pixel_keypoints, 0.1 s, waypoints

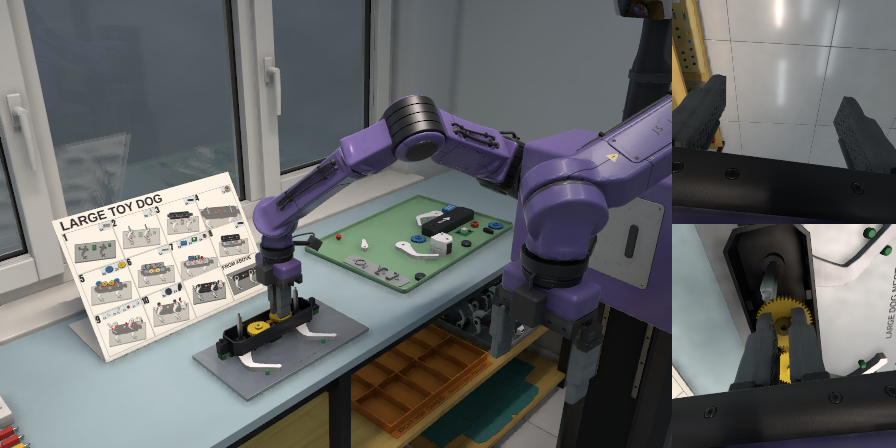R -117 178 1264, 0 91 41, 69 29 -66, 14. L 237 168 709, 1 91 41, 60 32 -73, 94. Base. Camera 1461, -1 -91 -41

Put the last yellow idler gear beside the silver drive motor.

R441552501441624498447630505 L712577500 B500500500
